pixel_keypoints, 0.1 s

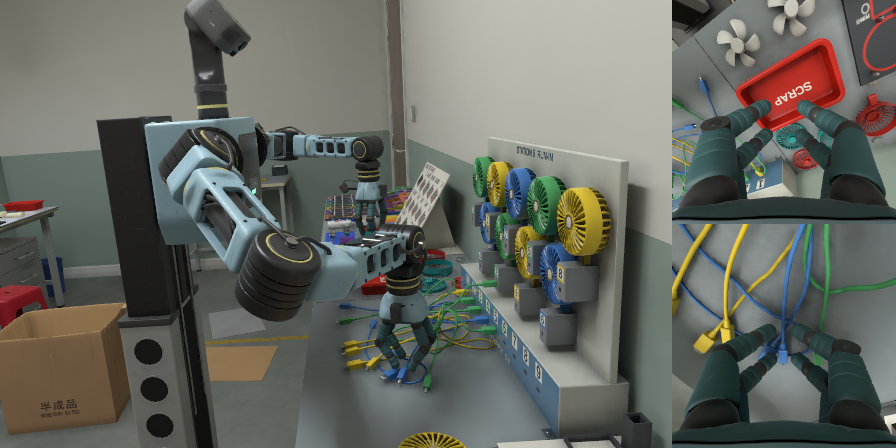R 130 247 948, 8 97 24, 90 3 -44, 14, tips 18 -15 131, 19 15 131, -19 16 131, -19 -16 131. L 99 13 1419, 7 97 22, 48 -22 85, 26, tips 18 21 131, 19 -21 131, -19 -21 131, -19 21 131. Base. Camera 1288, -7 -97 -22

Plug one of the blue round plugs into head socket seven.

R570612498562701500583705498t500500500i500501500m500500500r500500500 L532441500t500500500i500499500m500500500r500500500
